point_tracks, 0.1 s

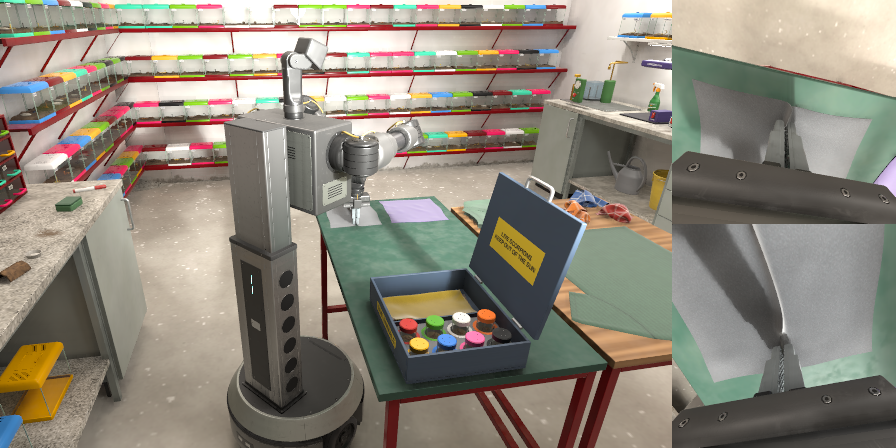R 82 -12 1903, 0 90 43, 99 -7 15, 4. L 52 -89 2071, 1 91 42, 99 -8 15, 2. Base. Camera 799, 0 -91 -42
0: (354.8, 193.6, 1.852)
1: (351.6, 220.3, 1.901)
2: (357.1, 219.9, 1.905)
10: (346.3, 178.8, 2.020)
11: (348.6, 203.4, 2.072)
12: (343.9, 203.8, 2.069)
base: (0.000, 0.000, 0.000)

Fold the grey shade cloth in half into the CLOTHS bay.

0: (354.8, 193.1, 1.852)
1: (351.3, 219.9, 1.901)
2: (357.4, 219.4, 1.904)
10: (346.4, 178.6, 2.021)
11: (348.4, 203.2, 2.073)
12: (344.0, 203.5, 2.070)
